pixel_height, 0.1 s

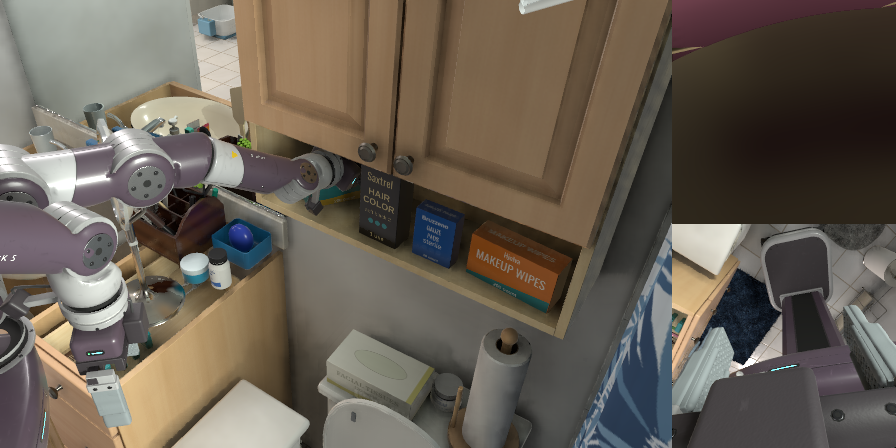R -259 609 473, 0 100 1, 17 1 -99, 94. L 62 615 1028, 57 22 79, 71 36 -61, 88. Camera 703, 0 61 79, 100 -1 0

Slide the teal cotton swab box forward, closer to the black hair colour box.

R122379094500500500500 L365154080501499498499
